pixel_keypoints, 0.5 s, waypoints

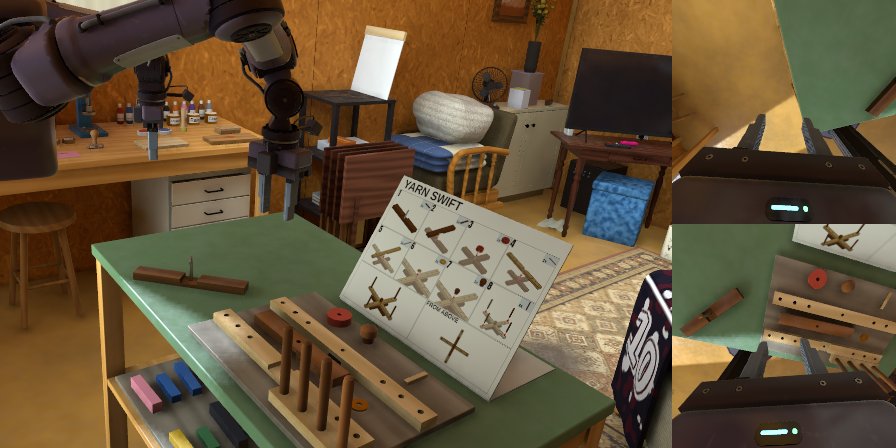R -109 -27 1158, -9 93 35, 82 27 -50, 46. L -461 -181 1584, -9 93 36, 28 37 -89, 52. Base. Camera 647, 9 -93 -36

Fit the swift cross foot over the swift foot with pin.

R450449495429539481464544510 B500500500
